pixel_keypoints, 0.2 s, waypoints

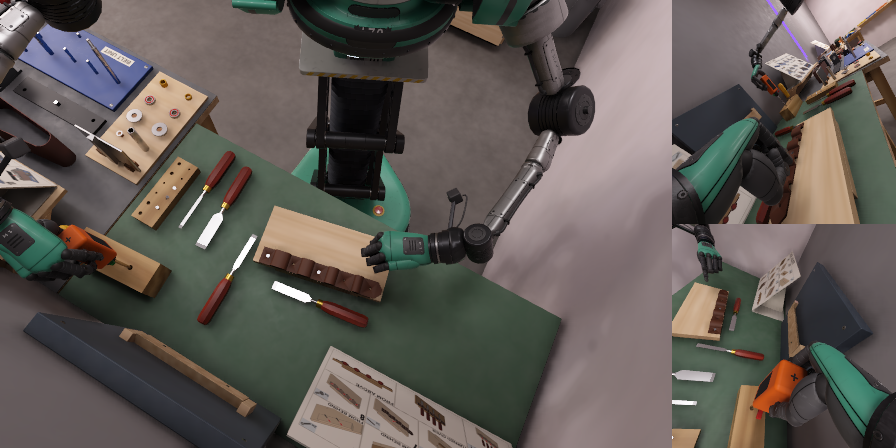R -431 51 685, 11 23 97, 67 70 -24, 35, tips 11 13 125, 24 62 128, 5 63 131, -11 44 120, -28 49 109. L 71 60 838, -53 28 80, 85 17 50, 0, tips 21 -44 81, 18 -48 124, 6 -44 74, -10 -40 66, -22 -39 60. Base. Camera 1732, 4 -33 -94

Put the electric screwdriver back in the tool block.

R214536581261541564272563571t509560477i494463484m501471485r500500500l500500500 L570519500t500499500i499500500m500500500r500500500l500500500 B500500500
